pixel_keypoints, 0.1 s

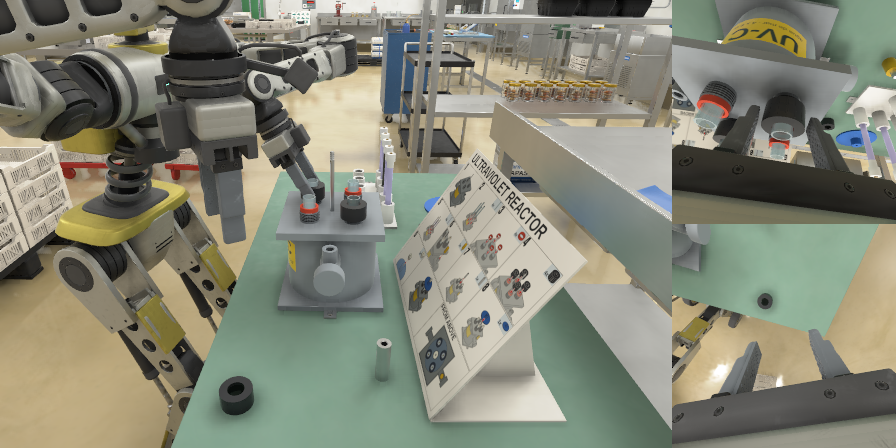R -113 -9 439, -1 89 46, 47 41 -78, 58. L -50 -75 861, 48 81 34, 12 -45 89, 57. Base. Camera 523, 1 -89 -45

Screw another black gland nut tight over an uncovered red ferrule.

R373303499378464500399509500 L442368466468431495480452500
